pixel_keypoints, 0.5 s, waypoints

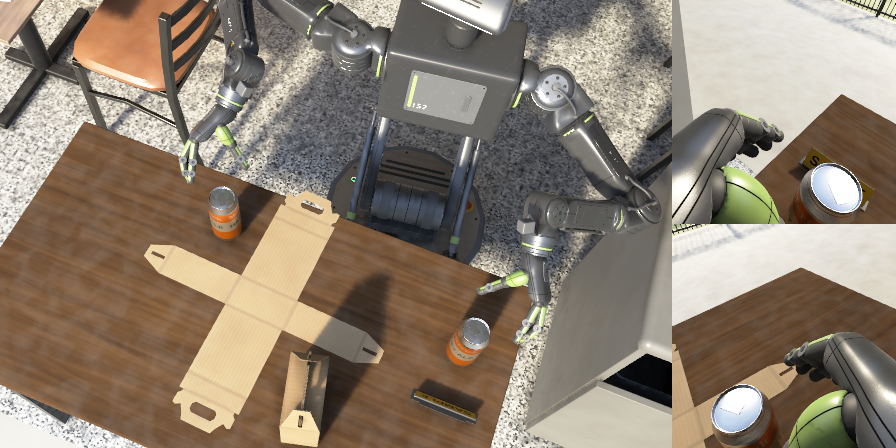R -250 -112 1524, 17 92 35, -96 24 -17, 96, tips 15 -12 123, 21 105 124, 4 106 125, -13 106 122, -28 104 102. L 325 177 1422, -66 64 40, -54 -77 33, 96, tips 15 12 123, 21 -105 124, 4 -106 125, -13 -106 122, -28 -104 102. Base. Camera 1511, 5 -44 -90

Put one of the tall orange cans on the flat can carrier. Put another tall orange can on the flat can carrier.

R374387519409459517364475520t500516502i500487501m500486500r500483500l501488506 L681612523621634520651695524t500484502i500513502m500514500r500517500l500512506
